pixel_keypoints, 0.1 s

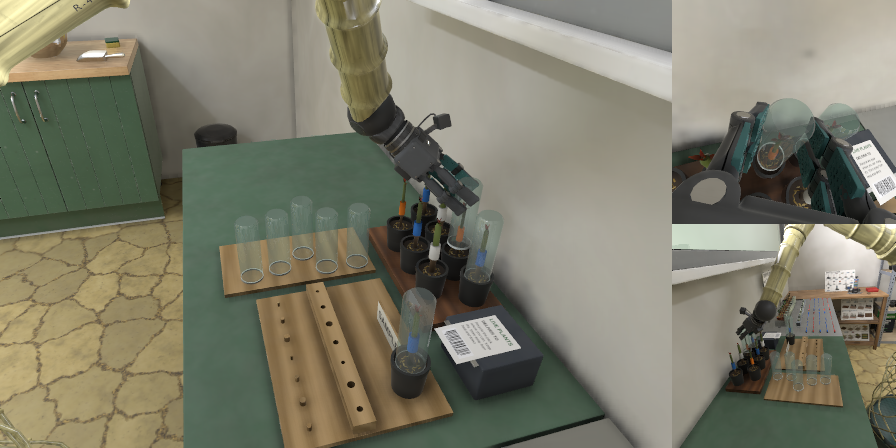R 238 -57 878, 76 62 19, -24 54 -81, 45. Base. Camera 644, 1 -83 -55

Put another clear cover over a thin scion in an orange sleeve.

R578394502624444500623468505 B500500500
